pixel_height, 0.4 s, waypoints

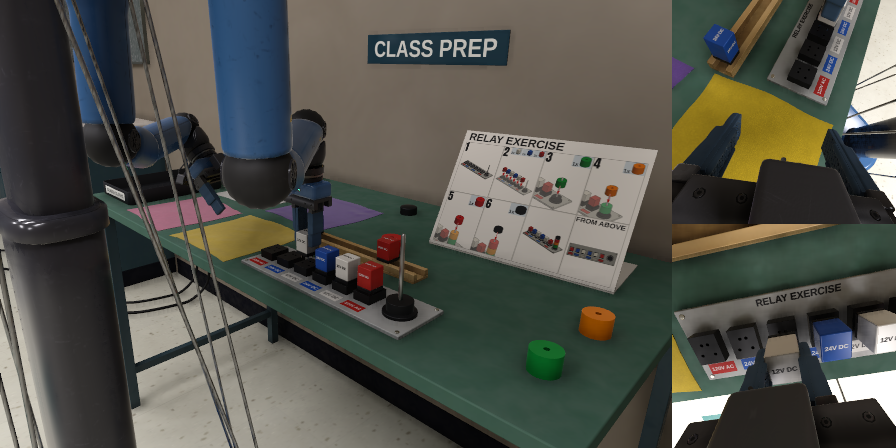R -56 353 975, 0 100 0, 70 0 -72, 33. L -242 329 1154, 58 74 -34, -51 0 -86, 94. Base. Camera 436, 0 31 95, 100 -1 0

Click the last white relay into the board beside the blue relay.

R307238081500500500467 L233202107 B500500500
